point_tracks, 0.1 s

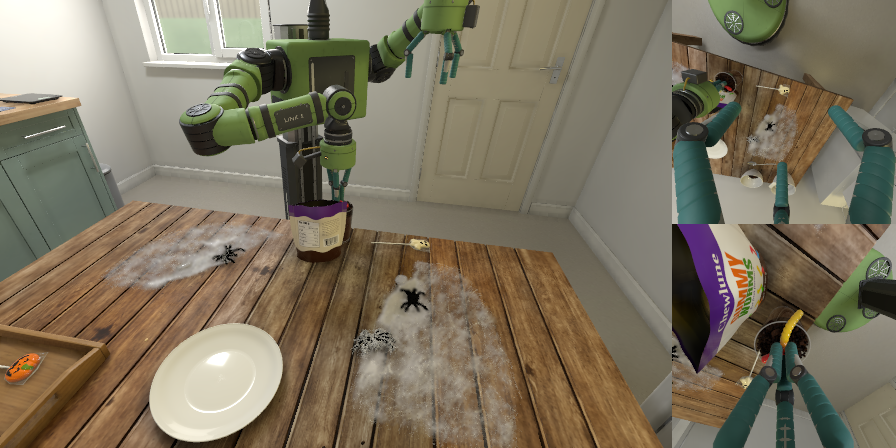R 4 -64 808, -1 85 53, -77 -34 54, 5. L 212 -311 698, 0 85 53, 84 -28 46, 102. Camera 1253, 0 -85 -53
0: (337.0, 151.2, 0.745)
1: (340.4, 199.0, 0.802)
2: (332.6, 196.0, 0.815)
10: (443.2, 12.9, 0.635)
11: (452.1, 77.0, 0.726)
12: (412.3, 81.3, 0.670)

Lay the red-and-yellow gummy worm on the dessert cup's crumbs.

0: (336.5, 157.3, 0.754)
1: (340.1, 204.1, 0.810)
2: (332.2, 201.0, 0.824)
10: (443.2, 12.9, 0.634)
11: (452.2, 77.0, 0.726)
12: (412.4, 81.4, 0.670)
